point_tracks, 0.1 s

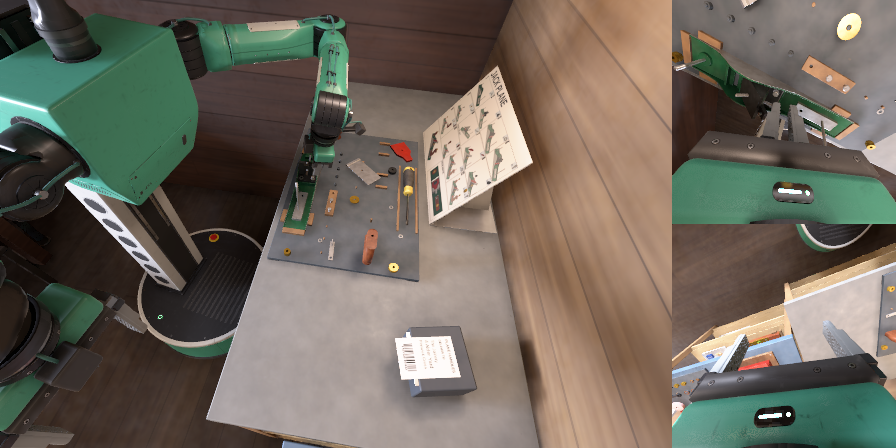R -270 172 358, -4 59 81, 31 -76 57, 110. L -55 -156 872, -20 46 86, 11 89 -45, 13. Base. Camera 716, 4 -59 -81
0: (17.2, 344.9, 0.261)
1: (51.5, 439.4, 0.321)
2: (136.7, 320.4, 0.395)
10: (322.5, 136.9, 0.768)
11: (315.8, 171.9, 0.864)
12: (314.8, 162.4, 0.879)
base: (0.000, 0.000, 0.000)

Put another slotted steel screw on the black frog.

0: (17.1, 344.9, 0.261)
1: (51.5, 439.4, 0.321)
2: (136.7, 320.3, 0.395)
10: (323.4, 138.0, 0.767)
11: (320.4, 174.1, 0.863)
12: (315.2, 165.5, 0.875)
